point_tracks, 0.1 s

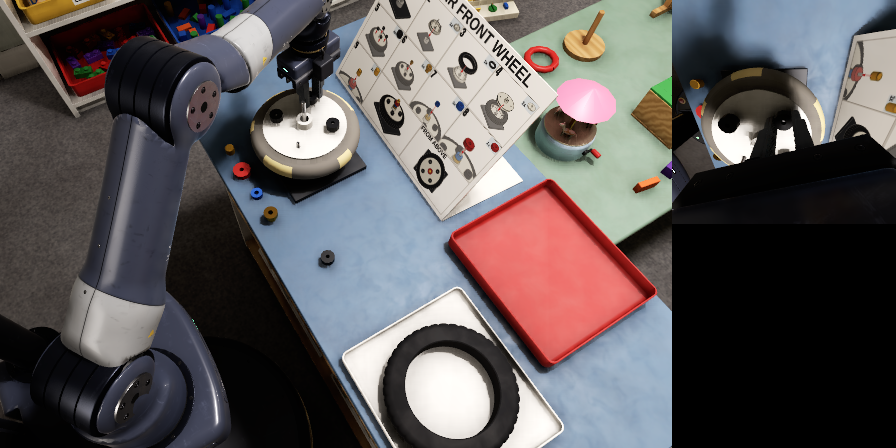R -48 -243 969, -1 48 88, 69 -63 35, 23. Base. Camera 843, 0 -47 -88
0: (307.5, 44.9, 0.864)
1: (301.7, 101.0, 0.961)
2: (318.0, 88.6, 0.977)
base: (0.000, 0.000, 0.000)

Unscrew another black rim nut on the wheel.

0: (307.4, 45.2, 0.863)
1: (308.5, 98.6, 0.964)
2: (311.2, 90.8, 0.974)
